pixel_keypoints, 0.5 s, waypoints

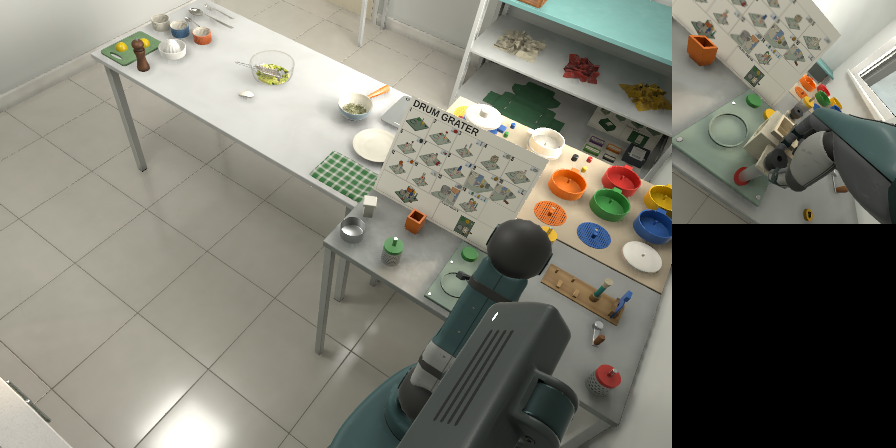R 415 187 1374, -7 62 78, 59 -60 54, 14, tips 11 24 124, 19 63 125, 6 44 74. Base. Camera 2150, 7 -63 -78

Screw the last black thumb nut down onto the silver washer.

R663564499645608498653592501t504494500i497506500m500500499 B500500500
